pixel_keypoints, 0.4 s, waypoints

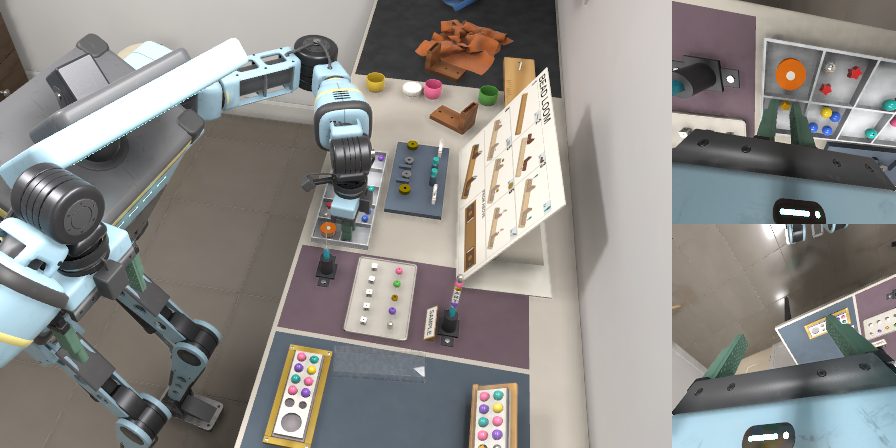R -294 119 833, 0 68 73, 42 -67 62, 110. L 27 12 1362, 0 68 74, 27 -71 65, 18. Base. Camera 1031, 0 -68 -73

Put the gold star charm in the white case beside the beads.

R247547500 L513444497514498496510513500
